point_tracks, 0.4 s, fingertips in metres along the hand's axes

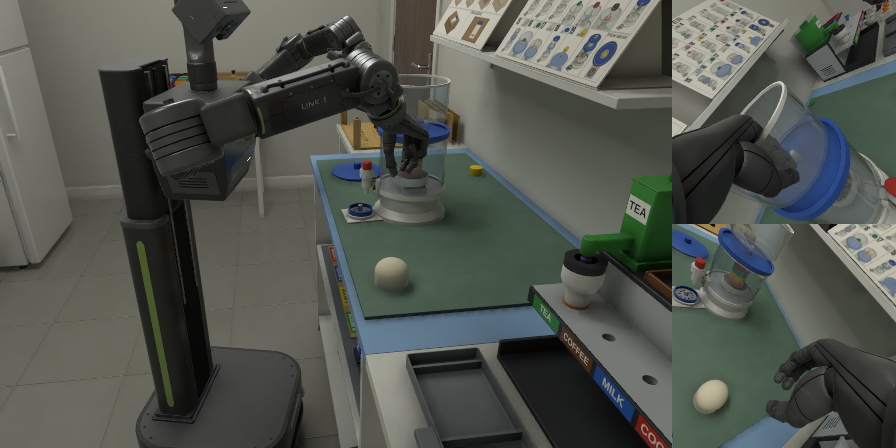R 116 -100 927, 1 90 43, 75 -30 60, 19, tips 13 24 104, 20 55 105, 6 56 105, -8 34 55, -18 33 50. L 125 -327 1332, 21 91 35, -82 -4 58, 0, tips 13 -31 104, 16 -42 105, 4 -40 104, -10 -39 102, -23 -49 91. Base. Camera 603, -1 -90 -43
0: (402.3, 100.8, 0.875)
1: (391.7, 170.1, 0.916)
2: (406.3, 165.1, 0.939)
3 thumb: (0.013, 0.024, 0.104)
4 index: (0.020, 0.055, 0.105)
5 middle: (0.006, 0.056, 0.105)
6 ring: (-0.008, 0.034, 0.055)
7 little: (-0.018, 0.033, 0.050)
10: (375.0, 49.5, 1.289)
11: (380.0, 97.6, 1.338)
12: (386.7, 96.8, 1.326)
13 thumb: (0.013, -0.031, 0.104)
14 index: (0.016, -0.042, 0.105)
15 middle: (0.004, -0.040, 0.104)
16 ring: (-0.010, -0.039, 0.102)
17 little: (-0.023, -0.049, 0.091)
base: (0.000, 0.000, 0.000)

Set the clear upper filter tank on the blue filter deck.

0: (402.2, 100.9, 0.875)
1: (391.6, 170.1, 0.915)
2: (406.2, 165.1, 0.939)
7 little: (-0.018, 0.033, 0.049)
10: (375.3, 52.7, 1.288)
11: (380.5, 100.7, 1.336)
12: (387.4, 99.9, 1.324)
13 thumb: (0.012, -0.052, 0.095)
14 index: (0.016, -0.032, 0.101)
15 middle: (0.004, -0.036, 0.102)
16 ring: (-0.009, -0.036, 0.100)
